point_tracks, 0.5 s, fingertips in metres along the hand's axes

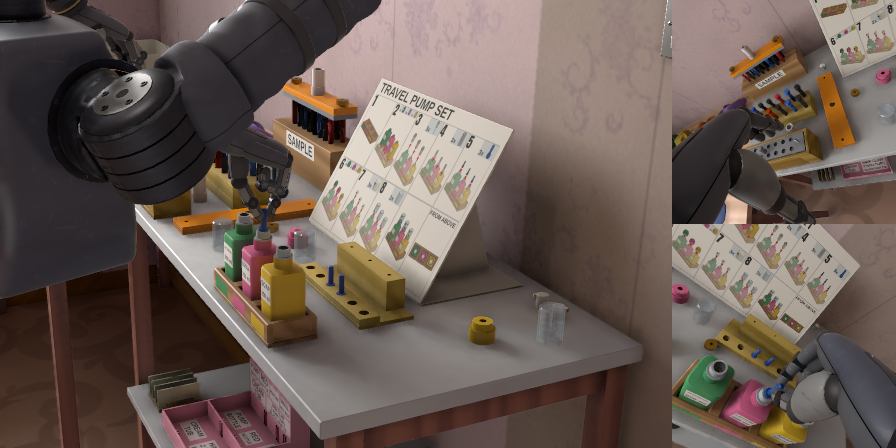R -99 -19 1346, 4 92 38, 91 -19 37, 0, tips 15 39 123, 16 56 125, 7 45 62, -10 43 56, -22 42 51. L -366 -230 1608, -1 94 34, -73 22 -65, 96, tips 15 12 123, 21 -106 124, 4 -106 125, -13 -107 122, -28 -104 102. Base. Camera 1413, 1 -94 -34
0: (256.4, 124.9, 1.301)
1: (255.7, 210.5, 1.343)
2: (269.4, 207.8, 1.350)
3 thumb: (0.015, 0.039, 0.123)
4 index: (0.016, 0.056, 0.125)
5 middle: (0.007, 0.045, 0.062)
6 ring: (-0.010, 0.043, 0.056)
7 little: (-0.022, 0.042, 0.051)
10: (106.7, 8.3, 1.568)
11: (79.7, 87.3, 1.571)
12: (141.9, 78.2, 1.646)
13 thumb: (0.015, 0.012, 0.123)
14 index: (0.021, -0.106, 0.124)
15 middle: (0.004, -0.106, 0.125)
16 ring: (-0.013, -0.107, 0.122)
17 little: (-0.028, -0.104, 0.102)
base: (0.000, 0.000, 0.000)

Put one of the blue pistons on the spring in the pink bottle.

0: (256.9, 127.8, 1.303)
1: (255.8, 213.4, 1.344)
2: (269.5, 210.7, 1.352)
3 thumb: (0.015, 0.036, 0.124)
4 index: (0.016, 0.060, 0.125)
7 little: (-0.021, 0.042, 0.051)
10: (107.0, 8.3, 1.568)
11: (80.0, 87.3, 1.571)
12: (142.1, 78.2, 1.646)
